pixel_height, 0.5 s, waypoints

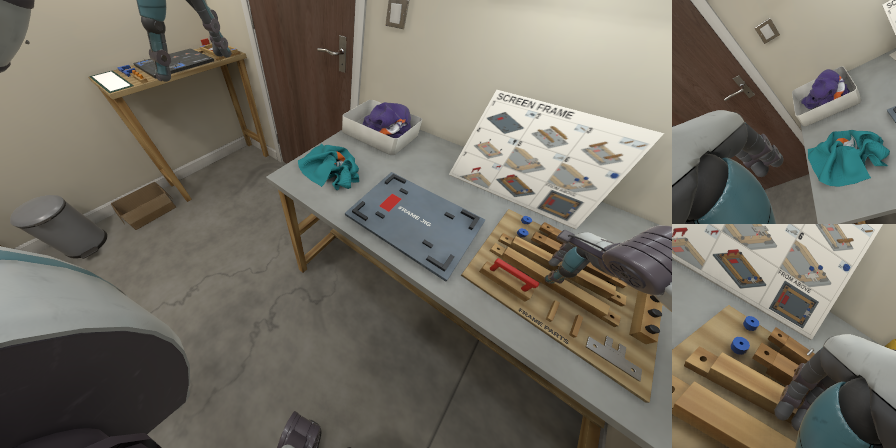R 559 542 279, -1 100 0, 71 0 71, 37, tips 21 30 153, 30 87 154, 6 87 155. L -270 156 527, 0 100 0, -46 0 -89, 119, tips 21 13 152, 30 -130 154, 6 -130 154. Base. Camera 601, 0 78 62, 100 0 0

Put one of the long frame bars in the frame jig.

R549274038500500500493t500505500i500496500m500495500 L193057445500500500500 B500500500
